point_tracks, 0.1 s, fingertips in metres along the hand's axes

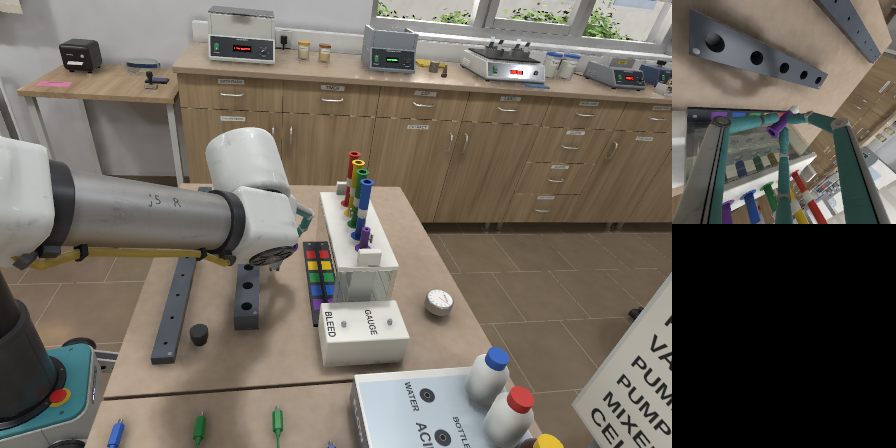R -93 32 704, 1 31 95, 3 -95 31, 14, tips 0 -15 198, 9 5 197, -12 7 199. Base. Camera 526, 10 -83 -55
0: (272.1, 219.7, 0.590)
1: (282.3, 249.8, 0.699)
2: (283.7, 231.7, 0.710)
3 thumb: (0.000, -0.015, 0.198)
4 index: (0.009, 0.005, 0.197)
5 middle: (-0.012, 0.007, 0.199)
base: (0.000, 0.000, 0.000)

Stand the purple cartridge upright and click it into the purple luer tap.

0: (263.0, 208.5, 0.597)
1: (277.7, 235.2, 0.709)
2: (274.4, 225.3, 0.715)
3 thumb: (0.000, -0.012, 0.198)
4 index: (0.008, 0.004, 0.197)
5 middle: (-0.007, 0.003, 0.198)
